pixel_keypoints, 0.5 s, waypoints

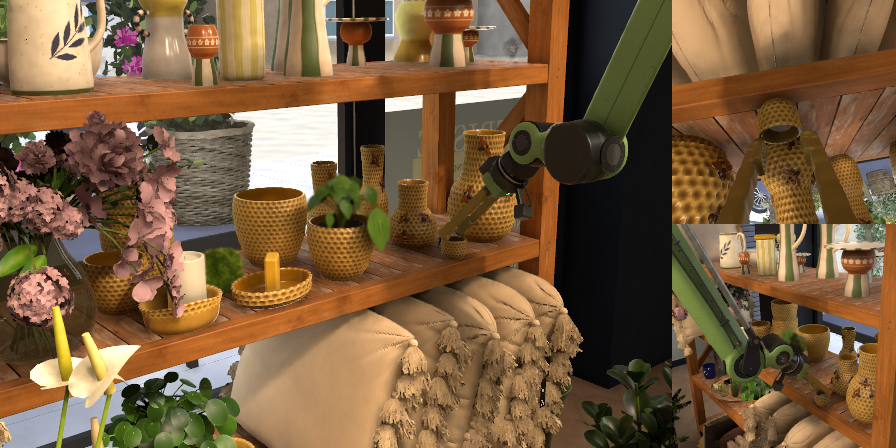R 227 11 1540, -46 57 68, -74 18 -65, 37. Camera 450, -1 -97 -25

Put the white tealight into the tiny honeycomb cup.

R656446496628498497609506497
